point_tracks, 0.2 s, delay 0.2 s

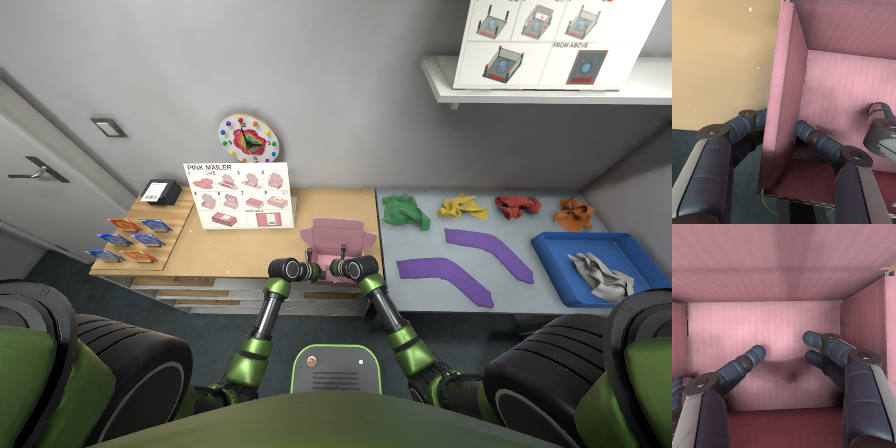R 29 179 920, 7 18 98, 100 -2 -7, 41, tips 0 -29 144, 12 29 147, -12 30 145. L -99 197 908, -5 23 97, 100 7 4, 20, tips 0 19 144, 12 -18 145, -12 -18 145. Base. Camera 1687, 0 -55 -83
0: (340.8, 266.9, 0.802)
1: (334.7, 266.6, 0.922)
2: (349.6, 266.6, 0.918)
3: (0.000, -0.029, 0.144)
4: (0.012, 0.029, 0.147)
5: (-0.012, 0.030, 0.145)
10: (308.6, 271.0, 0.791)
11: (315.4, 271.9, 0.908)
12: (305.5, 271.3, 0.907)
13: (0.000, 0.019, 0.144)
14: (0.012, -0.018, 0.145)
15: (-0.012, -0.018, 0.145)
base: (0.000, 0.000, 0.000)

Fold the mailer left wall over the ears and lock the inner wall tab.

0: (341.1, 268.5, 0.810)
1: (335.2, 268.4, 0.930)
2: (350.1, 268.4, 0.925)
3: (0.000, -0.030, 0.145)
5: (-0.012, 0.029, 0.146)
10: (307.2, 271.2, 0.793)
11: (311.6, 272.1, 0.910)
12: (306.7, 271.8, 0.909)
13: (0.000, 0.002, 0.138)
14: (0.012, -0.001, 0.140)
15: (-0.012, -0.004, 0.141)
